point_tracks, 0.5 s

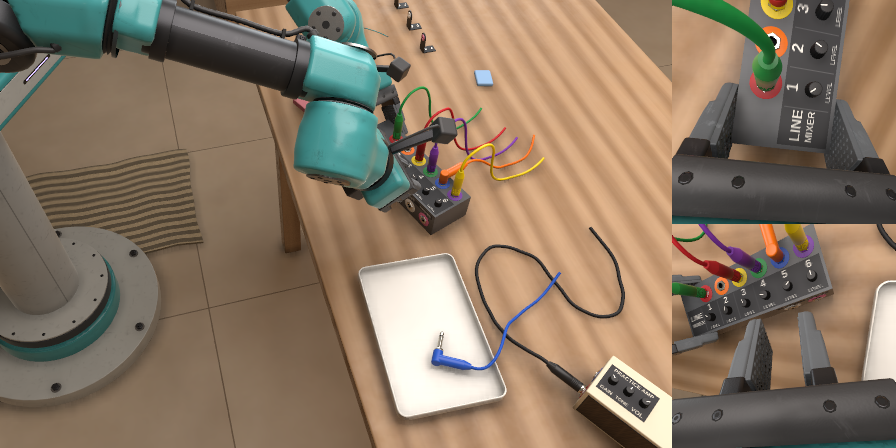R 87 -61 859, 47 13 87, 42 83 -36, 26. L 68 -139 1010, 37 89 25, -82 44 -37, 70. Camera 749, 3 -61 -79
0: (360.8, 159.2, 0.755)
1: (391.1, 165.4, 0.868)
2: (406.4, 192.4, 0.851)
10: (349.9, 65.5, 0.980)
11: (354.4, 148.0, 0.994)
12: (398.8, 126.2, 1.027)

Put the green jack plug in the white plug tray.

0: (368.3, 121.8, 0.783)
1: (380.2, 135.8, 0.903)
2: (403.6, 154.7, 0.887)
10: (349.5, 65.7, 0.981)
11: (358.4, 146.1, 0.997)
12: (395.3, 127.7, 1.024)
